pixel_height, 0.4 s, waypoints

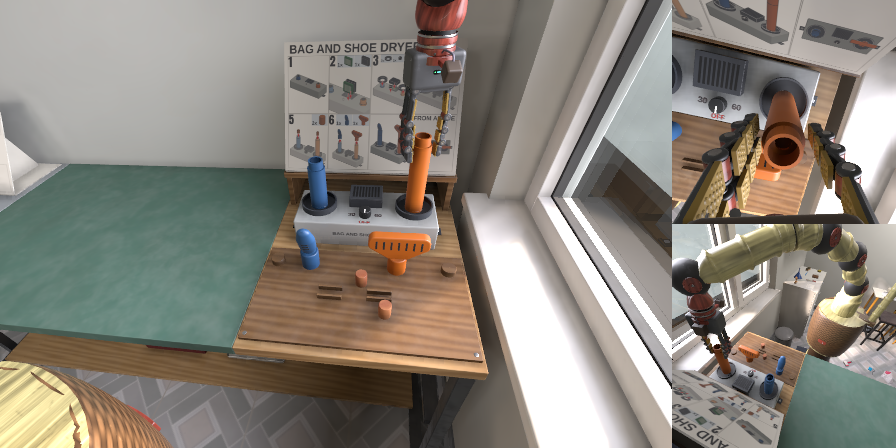R 160 316 590, 0 100 -1, 99 0 14, 50. Base. Camera 517, -3 66 75, 100 5 0

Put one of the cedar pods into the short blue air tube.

R419121263501500500493 B500500500
